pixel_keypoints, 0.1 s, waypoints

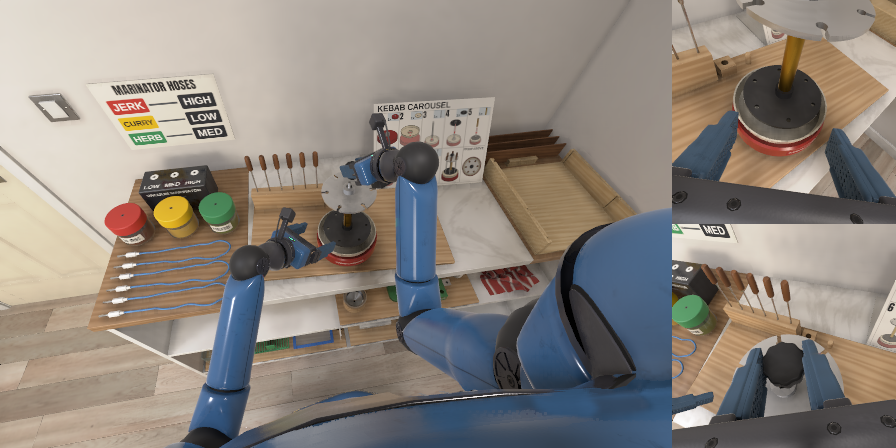R 41 -136 714, -44 -14 89, 82 -47 33, 36. L -51 35 758, 52 -19 83, 78 51 -37, 85. Base. Camera 1709, 0 -59 -81

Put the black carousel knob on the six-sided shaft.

R542418502507425504522413499 L449537499495535501464503500 B500500500
